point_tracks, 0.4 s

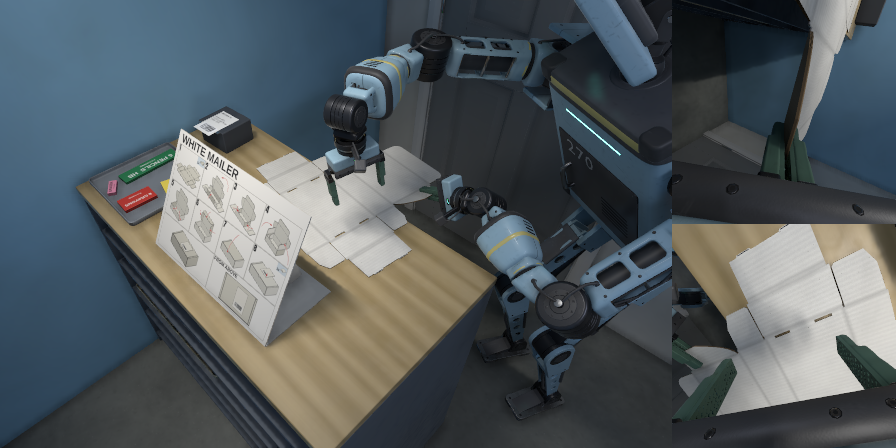R 53 -81 1083, 16 69 70, -89 40 -19, 110. L 245 -89 1259, -55 -21 81, -24 -89 -39, 2. Base. Camera 836, -2 -71 -71
0: (350.7, 147.4, 0.999)
1: (381.6, 178.0, 1.096)
2: (332.9, 199.3, 1.070)
10: (457.5, 197.9, 1.162)
11: (423.5, 187.0, 1.255)
12: (424.9, 194.5, 1.264)
base: (0.000, 0.000, 0.000)

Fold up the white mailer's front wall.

0: (361.1, 177.4, 0.948)
1: (395.3, 206.6, 1.041)
2: (341.2, 225.1, 1.033)
10: (476.8, 214.2, 1.118)
11: (442.6, 200.9, 1.215)
12: (443.7, 207.7, 1.223)
